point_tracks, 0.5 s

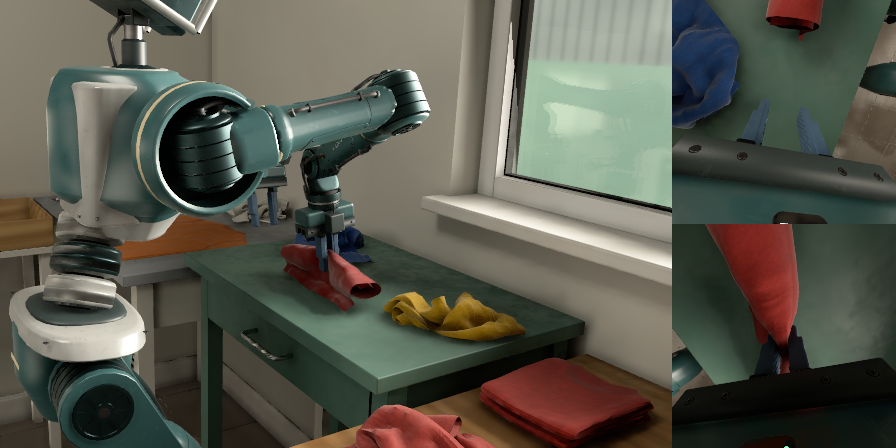R -16 79 1418, 6 95 31, 83 -22 52, 11. L -160 -7 1593, 11 99 3, -82 10 -56, 36. Base. Camera 1291, 4 -97 -24
0: (323.3, 205.3, 1.381)
1: (320.6, 264.6, 1.410)
2: (333.6, 260.7, 1.426)
10: (258.0, 166.5, 1.590)
11: (252.7, 221.0, 1.577)
12: (274.6, 218.5, 1.609)
base: (0.000, 0.000, 0.000)

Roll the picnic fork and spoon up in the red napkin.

0: (326.1, 194.8, 1.370)
1: (341.6, 248.5, 1.420)
2: (352.1, 240.8, 1.431)
10: (257.9, 166.5, 1.590)
11: (252.7, 221.0, 1.577)
12: (274.6, 218.5, 1.609)
